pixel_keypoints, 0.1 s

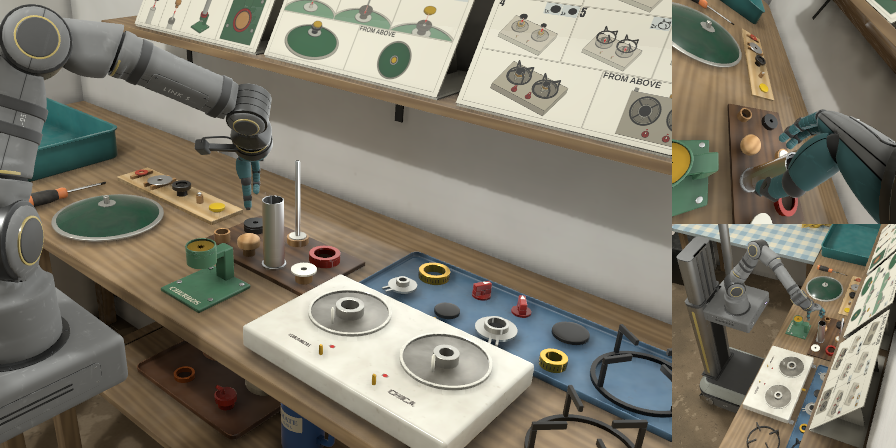R -154 -51 1284, -2 90 43, -3 -43 90, 54, tips 13 6 105, 18 72 106, 3 73 105. Base. Camera 1499, 2 -90 -43

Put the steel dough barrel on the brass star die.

R432354517431462515436436518t500499500i500500500 B500500500
